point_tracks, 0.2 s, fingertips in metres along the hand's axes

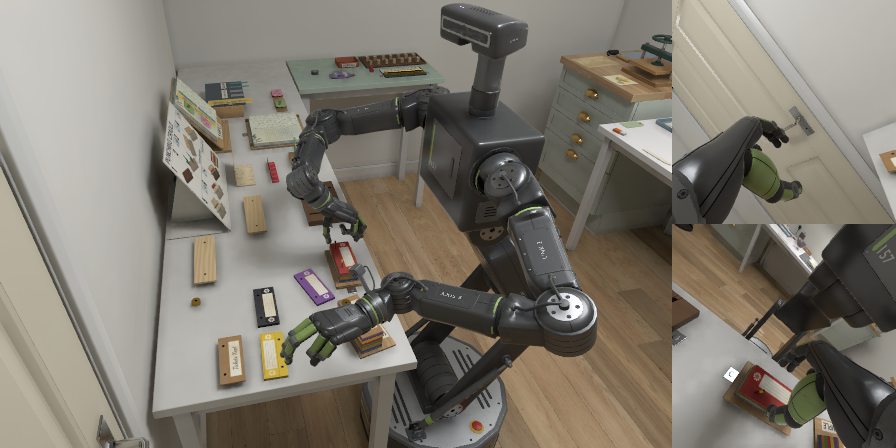R 17 37 1351, 1 84 54, 97 -14 20, 59, tips 15 9 124, 23 84 125, 6 84 125, -10 40 66, -22 39 59. L -63 248 921, -58 80 15, 62 31 72, 60, tips 14 -9 125, 24 -84 125, 6 -84 125, -10 -40 66, -21 -39 60. Base. Camera 927, 1 -80 -60
0: (341.4, 198.2, 1.286)
1: (327.2, 238.4, 1.343)
2: (355.4, 234.4, 1.359)
3 thumb: (0.015, 0.009, 0.124)
4 index: (0.023, 0.084, 0.125)
5 middle: (0.006, 0.084, 0.125)
6 ring: (-0.010, 0.040, 0.066)
7 little: (-0.022, 0.039, 0.059)
10: (338.8, 306.3, 0.902)
11: (315.2, 358.5, 0.949)
12: (286.5, 353.5, 0.892)
13 thumb: (0.014, -0.009, 0.125)
14 index: (0.024, -0.084, 0.125)
15 middle: (0.006, -0.084, 0.125)
16 ring: (-0.010, -0.040, 0.066)
17 little: (-0.021, -0.039, 0.060)
base: (0.000, 0.000, 0.000)

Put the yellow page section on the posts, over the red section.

0: (337.8, 188.2, 1.282)
1: (323.0, 227.6, 1.343)
2: (352.0, 226.2, 1.350)
3 thumb: (0.015, 0.010, 0.124)
6 ring: (-0.010, 0.041, 0.066)
7 little: (-0.021, 0.039, 0.060)
10: (338.9, 306.4, 0.902)
11: (315.3, 358.8, 0.949)
12: (286.5, 353.7, 0.891)
13 thumb: (0.015, -0.009, 0.125)
17 little: (-0.021, -0.039, 0.059)
